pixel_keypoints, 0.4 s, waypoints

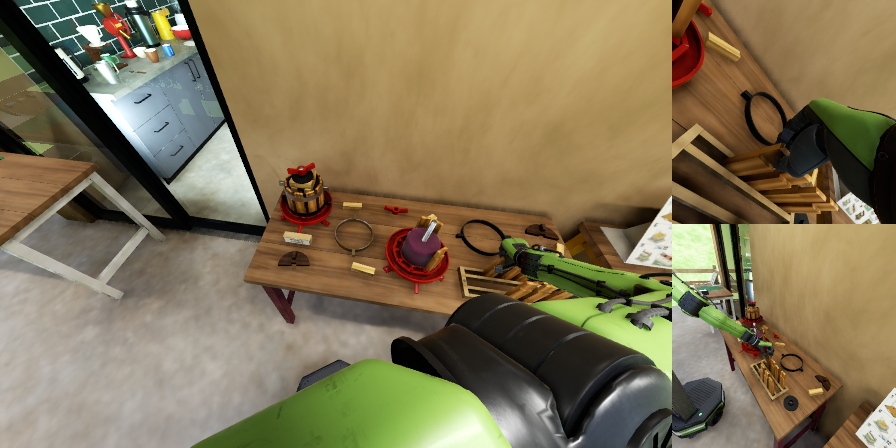R 595 125 783, 36 55 75, 16 -83 53, 6, tips 15 35 124, 24 56 125, 7 55 126, -10 42 56. Base. Head -23 53. Camera 844, 0 -61 -80

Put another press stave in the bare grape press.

R680520482672550486671544479t501511496i499495498m499494497r500500500 E500500
